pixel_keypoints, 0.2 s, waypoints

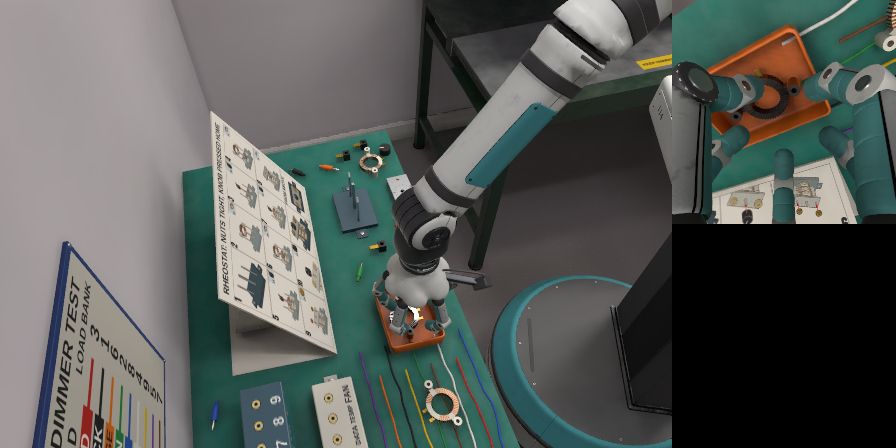R 135 146 886, 7 62 78, -93 32 -17, 58, tips 0 -37 146, 35 -12 146, 22 31 146, -22 30 147, -35 -12 146. Camera 884, -7 -62 -78

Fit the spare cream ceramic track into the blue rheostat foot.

R592602455605642463569673456t500500500i500500499m500500500r500500500l500500500
